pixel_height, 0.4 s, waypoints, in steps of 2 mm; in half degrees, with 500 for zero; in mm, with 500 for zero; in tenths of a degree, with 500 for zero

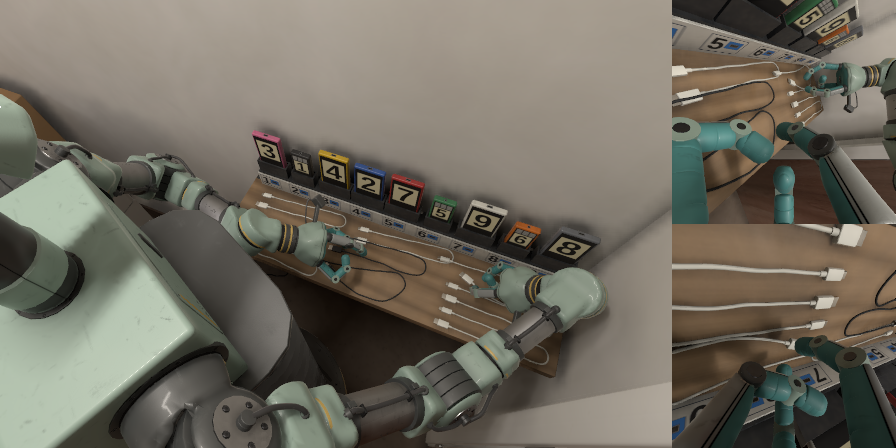R 289 868 300, -34 87 35, -59 -49 64, 31, tips 0 28 103, 18 11 147, -18 10 147. L 14 802 364, 91 41 -2, 41 -91 1, 10, tips 0 -1 147, 16 -9 109, -17 -10 108. Base. Camera 1705, -4 88 48, 100 5 0

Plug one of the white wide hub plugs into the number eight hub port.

R470266419500493499501t500500500i500500500m500500500 L347238452501493499499t500500500i500500500m500500500 B500488471
